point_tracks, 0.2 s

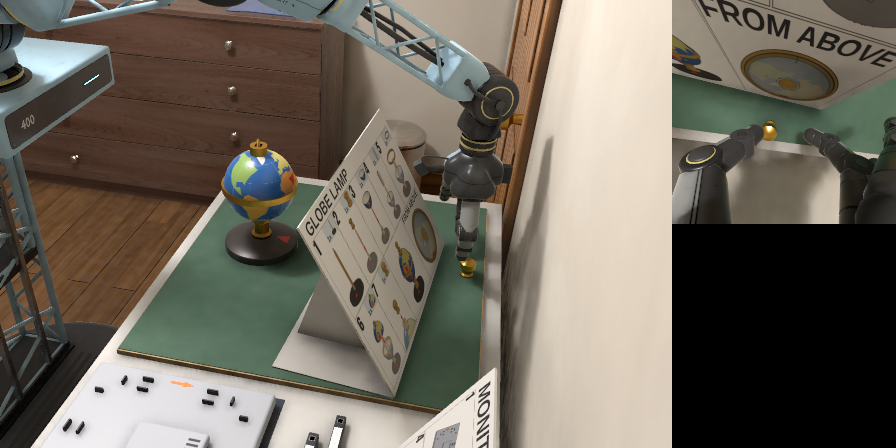R 231 23 1207, -3 84 54, 12 -53 84, 54, tips 0 -39 176, 30 125 157, 0 37 178, -30 123 158. Base. Camera 745, 3 -84 -54
0: (470.6, 177.9, 1.142)
1: (462.0, 246.6, 1.176)
2: (460.2, 224.6, 1.238)
3: (0.000, -0.039, 0.176)
4: (0.030, 0.125, 0.157)
5: (0.000, 0.037, 0.178)
6: (-0.030, 0.123, 0.158)
base: (0.000, 0.000, 0.000)

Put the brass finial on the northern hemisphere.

0: (475.9, 184.3, 1.132)
1: (467.1, 253.1, 1.167)
2: (465.0, 231.0, 1.227)
3: (0.000, -0.038, 0.176)
4: (0.030, 0.124, 0.157)
6: (-0.030, 0.125, 0.157)
